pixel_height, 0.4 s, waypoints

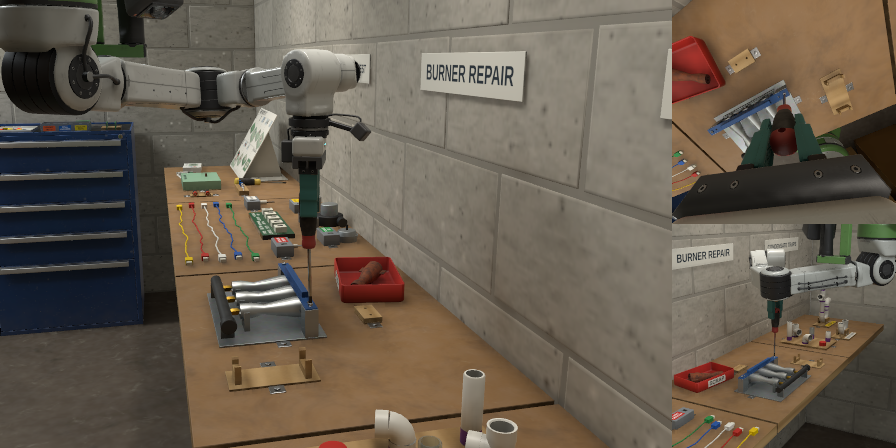R -43 245 1137, 0 100 0, -5 0 -100, 31. Base. Camera 481, 0 23 97, 100 -1 0

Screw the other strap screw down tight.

R309205238501464500470 B500500500
